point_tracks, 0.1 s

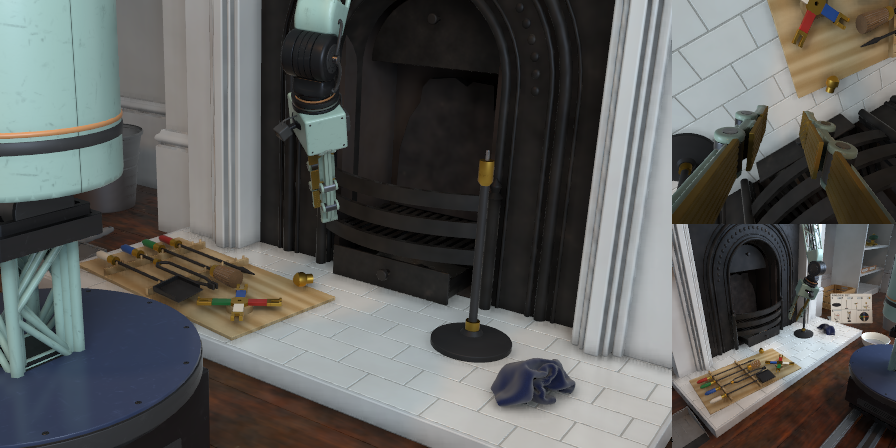R -24 -42 1678, 6 77 63, -33 -58 74, 42. Base. Camera 794, 3 -95 -30
0: (319.4, 154.3, 1.602)
1: (328.3, 211.1, 1.655)
2: (318.7, 194.0, 1.701)
base: (0.000, 0.000, 0.000)

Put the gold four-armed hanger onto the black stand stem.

0: (306.5, 168.5, 1.603)
1: (317.3, 222.3, 1.665)
2: (302.6, 205.2, 1.705)
